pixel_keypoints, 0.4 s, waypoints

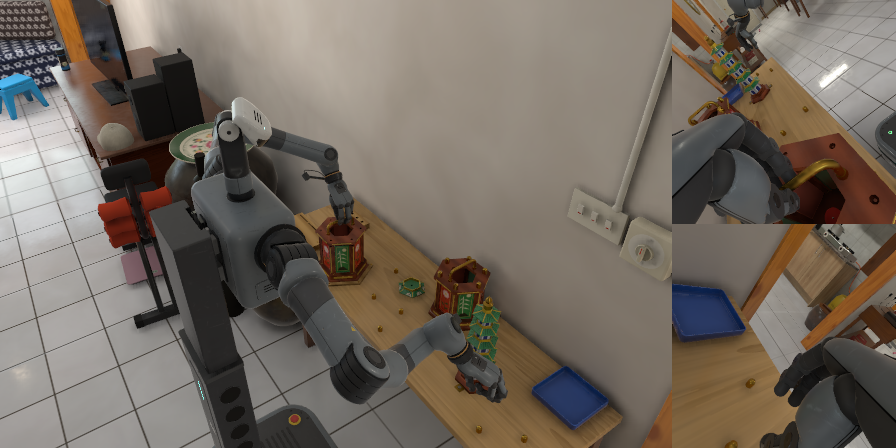R 377 427 1384, 9 81 58, 88 20 -42, 38, tips 17 20 123, 26 74 125, 6 74 124, -13 40 67. L 15 -16 1912, 4 81 58, -52 -48 71, 4, tips 16 -38 124, 24 -58 124, 6 -58 124, -14 -43 56. Base. Camera 1345, -4 -80 -59

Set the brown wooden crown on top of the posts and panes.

R649700500633740501658753499t500500500i500500500m500499500r500500499 L502453503502494501504497505t502484494i499509497m500508497r500500500 B500500500
